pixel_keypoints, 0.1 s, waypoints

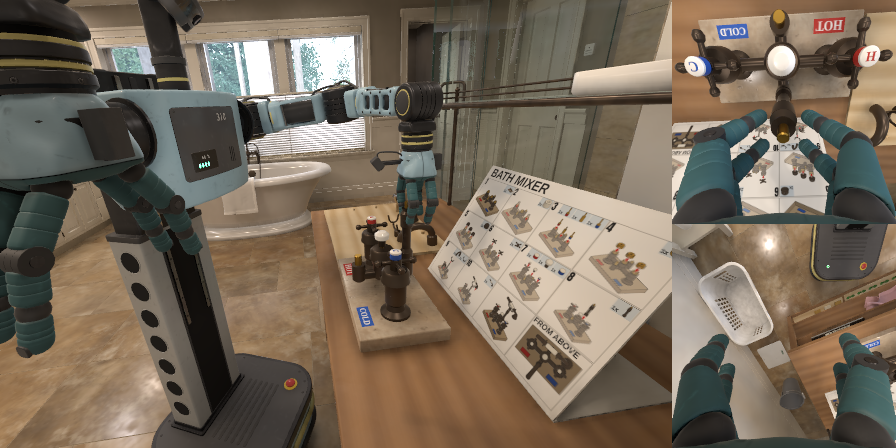R -179 40 243, 7 93 36, 29 -36 89, 112, tips 19 -66 131, 19 66 131, -19 66 131, -19 -66 131. L 167 -21 633, 7 93 36, -6 -35 93, 35, tips 19 25 131, 19 -25 131, -19 -24 131, -19 25 131. Base. Camera 416, -7 -93 -36

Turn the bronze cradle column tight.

R219340500179655499341524499 L576397517564477511586486522t500500500i500500500m500500500r500499500 B500500500
